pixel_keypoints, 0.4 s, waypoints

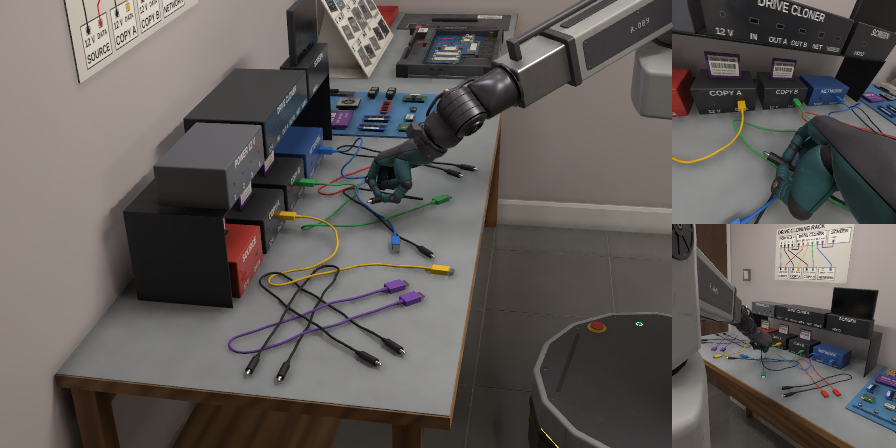R 84 -38 1661, -27 95 14, -62 -29 73, 0, tips 18 38 105, 19 57 103, 7 33 70, -8 29 64, -17 31 56. Base. Camera 777, -4 -89 -46

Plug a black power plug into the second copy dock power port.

R544371510521459520518454521t503519485i503485490m500500500r500500499l501500501
